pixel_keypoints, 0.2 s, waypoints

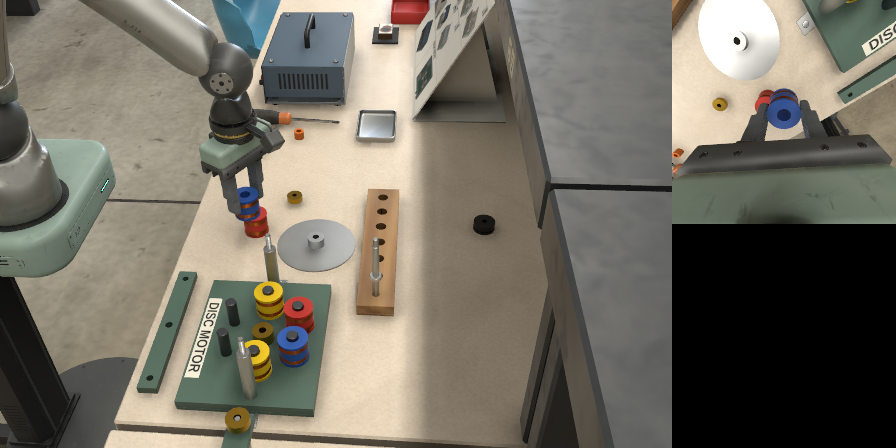R -144 -42 1125, 4 77 64, -62 52 -58, 41. Camera 782, -4 -77 -64

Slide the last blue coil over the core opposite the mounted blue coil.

R393392458414476460393503463
